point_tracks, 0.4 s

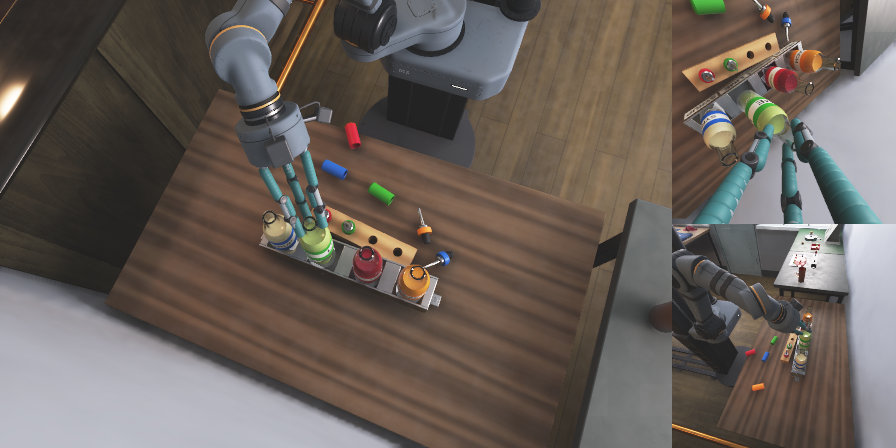R -47 -5 771, 29 78 55, 92 -6 -39, 32. Camera 984, -8 -30 -95
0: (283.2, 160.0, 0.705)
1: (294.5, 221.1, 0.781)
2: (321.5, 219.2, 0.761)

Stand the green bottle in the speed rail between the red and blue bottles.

0: (285.9, 163.8, 0.716)
1: (305.7, 222.1, 0.788)
2: (315.9, 221.4, 0.780)
